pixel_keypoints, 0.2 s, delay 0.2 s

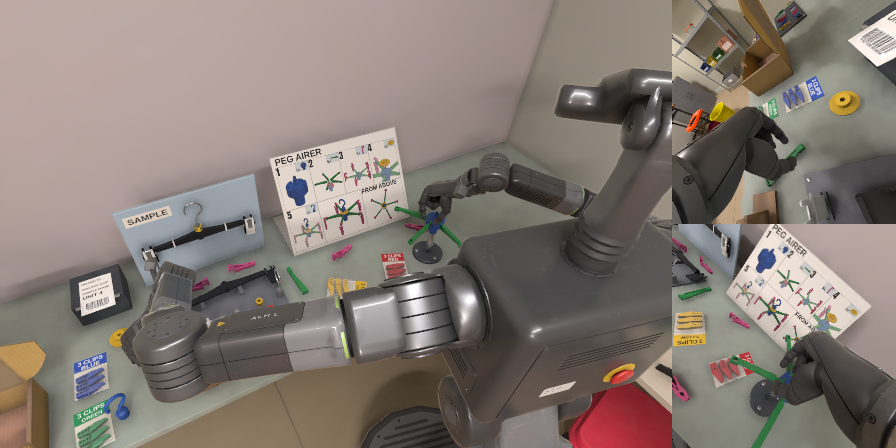R 257 -19 1104, -14 77 62, -70 -52 49, 12, tips 15 28 124, 15 66 126, 7 44 74, -10 40 66, -21 39 60. L -427 296 929, -2 72 69, 77 -43 47, 12, tips 15 -27 125, 15 -65 126, 6 -43 74, -10 -40 66, -22 -39 60. Base. Camera 1709, 1 -73 -68

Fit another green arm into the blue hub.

R605434500596492502589485498t500500500i500500500m500500500r500500499l499500499 L294647504319681507303699499t500500500i500500500m500500500r500500500l500500500 B500500500
